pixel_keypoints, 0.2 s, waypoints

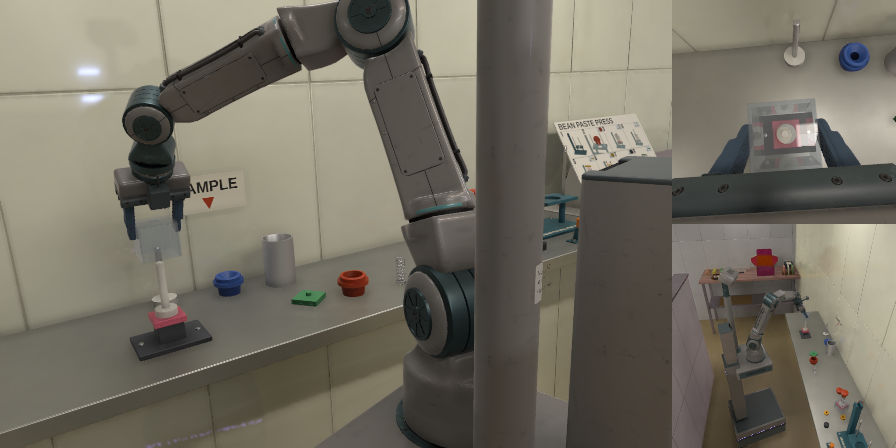R -320 6 898, -20 75 63, 85 -18 49, 66. Base. Camera 423, -6 -97 -24

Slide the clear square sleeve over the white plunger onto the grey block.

R319446507296533507343519504 B500500500
